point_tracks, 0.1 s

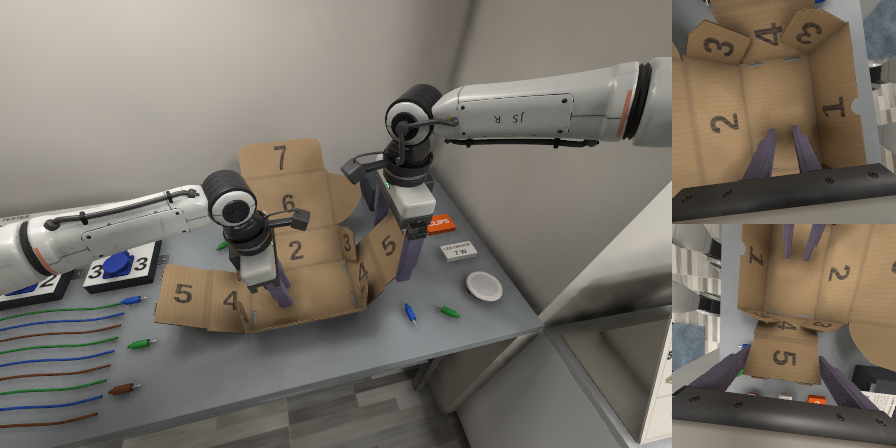R 103 42 574, 1 70 72, -21 -70 68, 120. L -102 135 605, 17 66 73, 22 70 -68, 30. Base. Camera 545, 0 -70 -72
0: (399.0, 197.0, 0.488)
1: (403.4, 276.0, 0.527)
2: (378.4, 219.6, 0.622)
10: (262.7, 256.2, 0.517)
11: (284.7, 302.6, 0.588)
12: (282.0, 280.9, 0.623)
base: (0.000, 0.000, 0.000)

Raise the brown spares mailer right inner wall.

0: (375.9, 190.0, 0.469)
1: (380.2, 268.1, 0.513)
2: (360.7, 218.7, 0.595)
10: (263.0, 259.4, 0.524)
11: (284.8, 304.8, 0.595)
12: (282.0, 283.3, 0.629)
